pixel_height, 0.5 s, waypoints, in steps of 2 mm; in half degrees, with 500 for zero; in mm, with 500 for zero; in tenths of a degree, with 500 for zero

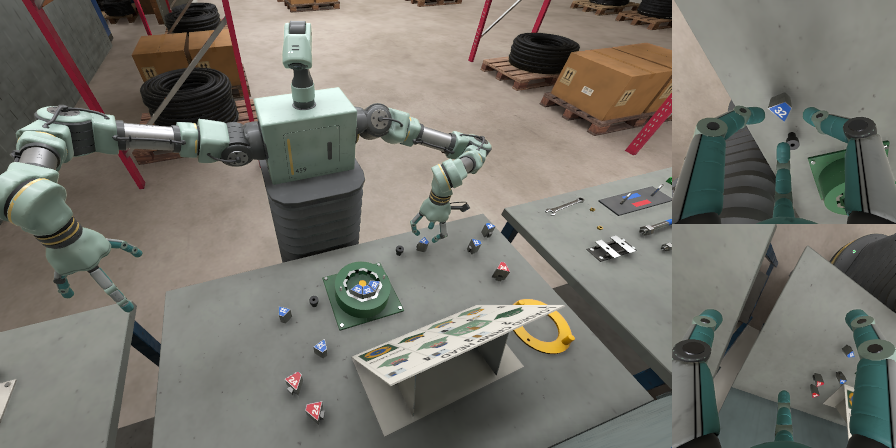R -480 548 347, 0 100 0, 95 0 30, 142, tips 0 -82 147, 71 41 147, -71 41 147. L 308 755 673, 0 100 0, 49 0 -87, 50, tips 0 33 147, 29 -17 147, -28 -17 147. Base. Camera 1702, 0 73 69, 100 0 0

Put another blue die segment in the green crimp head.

R110281577500500500500 L423231468500468500501t500500500i500500500m499499500 B500500500
